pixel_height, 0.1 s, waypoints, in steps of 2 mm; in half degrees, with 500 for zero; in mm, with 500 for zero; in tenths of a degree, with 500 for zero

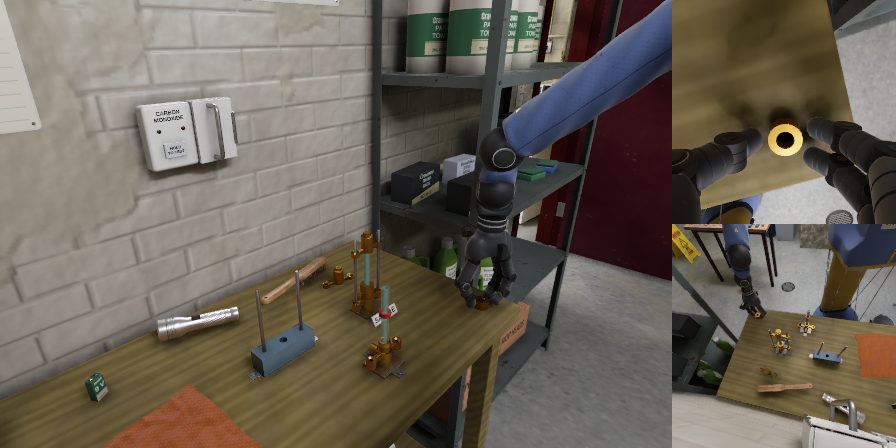R 331 545 821, 0 100 0, 93 0 38, 39, tips 0 -32 176, 15 30 178, -15 30 178. Base. Camera 1415, -1 39 92, 100 3 0

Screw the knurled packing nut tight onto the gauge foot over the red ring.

R481298432500500500501t500499500i500501500m500500500 B500501500
